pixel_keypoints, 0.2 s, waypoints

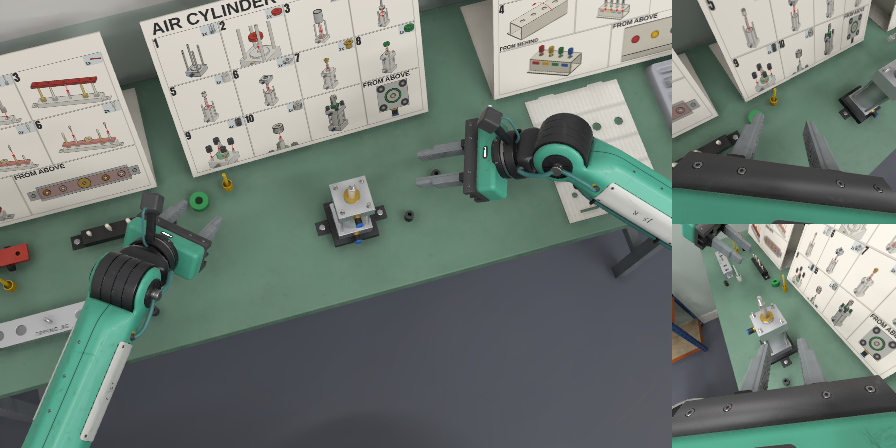R 133 -82 1271, -82 10 56, 8 -95 29, 32. L -208 -11 1293, 32 -43 85, 90 41 -13, 48. Camera 1373, 0 -30 -95

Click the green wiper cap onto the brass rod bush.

R688411494609431500619385499 L309512528371493528335459529
